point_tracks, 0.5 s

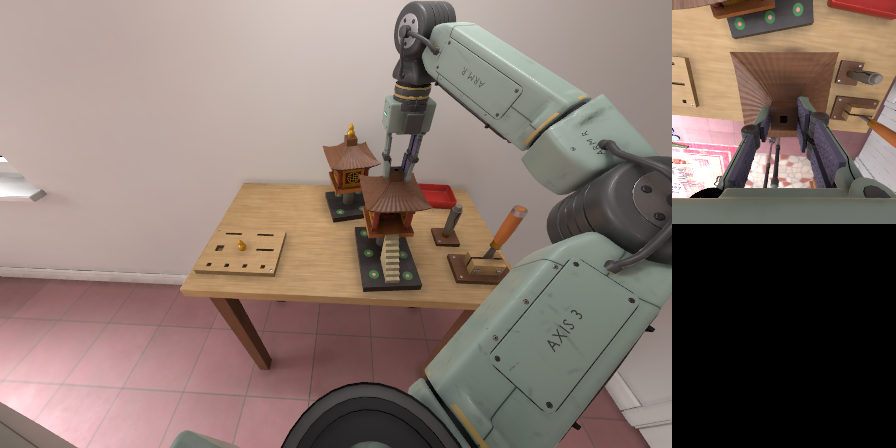R 138 -124 540, 0 73 68, 100 -4 4, 32. Base. Camera 547, 0 -73 -68
0: (406.4, 113.1, 0.458)
1: (384.3, 168.6, 0.539)
2: (406.8, 168.0, 0.541)
base: (0.000, 0.000, 0.000)

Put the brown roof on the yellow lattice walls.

0: (405.9, 116.5, 0.462)
1: (385.9, 171.0, 0.543)
2: (404.4, 170.5, 0.545)
